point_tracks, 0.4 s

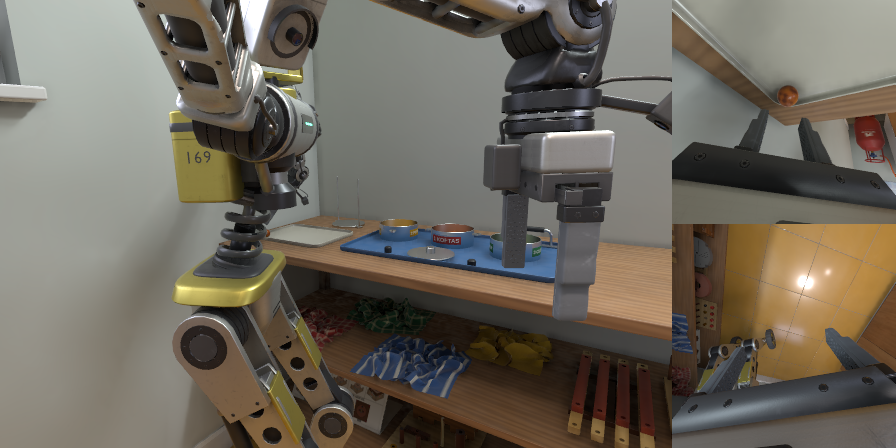R 175 45 343, 4 98 20, -10 21 -97, 110. L -251 -15 1425, -56 83 7, 17 19 -97, 43. Base. Camera 332, -4 -98 -20
0: (545.8, 133.2, 0.319)
1: (510.9, 253.4, 0.406)
2: (572.3, 304.9, 0.280)
10: (283.8, 191.2, 1.417)
11: (265.5, 220.4, 1.395)
12: (265.5, 217.2, 1.456)
base: (0.000, 0.000, 0.000)

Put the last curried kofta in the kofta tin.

0: (545.6, 133.0, 0.319)
1: (510.8, 253.2, 0.407)
2: (572.1, 304.6, 0.280)
10: (283.7, 198.2, 1.422)
11: (265.5, 227.3, 1.401)
12: (265.5, 224.0, 1.459)
